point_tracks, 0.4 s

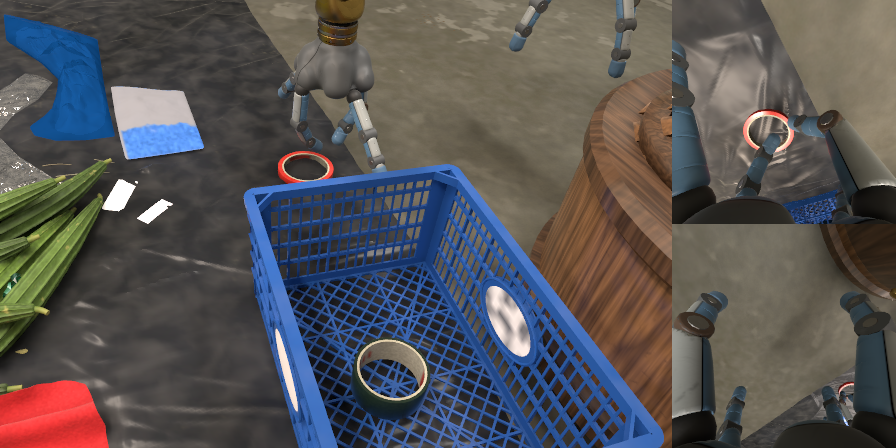R 397 -314 954, -9 74 66, -94 17 -31, 195, tips 0 -110 179, 109 0 179, 0 109 179, -109 0 179. L -14 -145 973, -9 75 66, 82 -32 48, 22, tips 0 21 179, 146 0 158, 0 -21 179, -146 0 158. Camera 595, 9 -74 -66
0: (600.2, -39.3, 0.874)
1: (622.1, 31.8, 0.987)
2: (518.1, 40.1, 0.921)
3: (0.000, -0.110, 0.179)
4: (0.109, 0.000, 0.179)
5: (0.000, 0.109, 0.179)
6: (-0.109, 0.000, 0.179)
10: (332.5, 73.6, 0.894)
11: (336.7, 135.1, 0.983)
12: (316.3, 141.4, 0.963)
13: (0.000, 0.021, 0.179)
14: (0.146, 0.000, 0.158)
15: (0.000, -0.021, 0.179)
16: (-0.146, 0.000, 0.158)

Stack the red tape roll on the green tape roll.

0: (600.2, -39.3, 0.874)
1: (622.0, 31.9, 0.987)
2: (518.1, 40.1, 0.921)
10: (332.0, 79.0, 0.900)
11: (336.2, 139.5, 0.989)
12: (315.8, 145.9, 0.969)
13: (0.000, 0.021, 0.178)
15: (0.000, -0.021, 0.178)
